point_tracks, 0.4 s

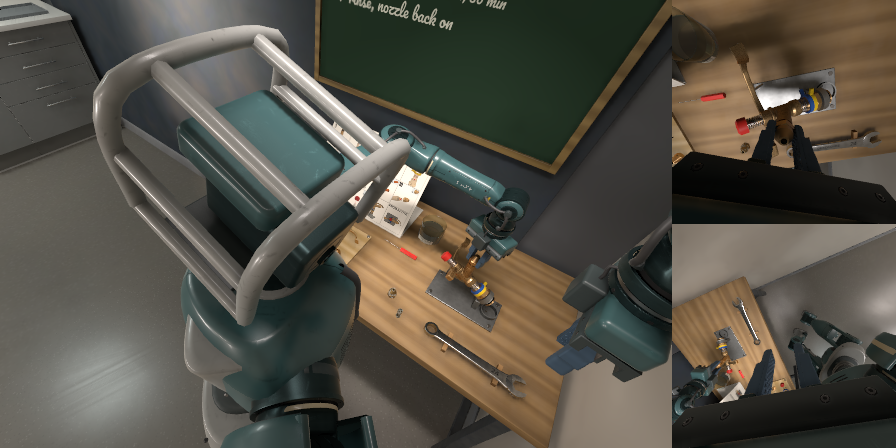R 264 146 361, -6 68 73, -70 49 -51, 28. L 382 97 860, -7 68 73, 48 67 -57, 23. Base. Camera 850, 7 -68 -73
0: (647.2, 297.1, 0.273)
1: (571.8, 336.0, 0.373)
2: (558.1, 365.2, 0.348)
10: (493.9, 229.5, 0.772)
11: (480.5, 264.4, 0.848)
12: (468.9, 252.8, 0.873)
base: (0.000, 0.000, 0.000)

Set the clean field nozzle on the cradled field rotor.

0: (647.5, 297.3, 0.273)
1: (571.9, 336.2, 0.373)
2: (558.3, 365.3, 0.348)
10: (493.8, 229.9, 0.774)
11: (474.6, 261.8, 0.855)
12: (474.0, 256.0, 0.869)
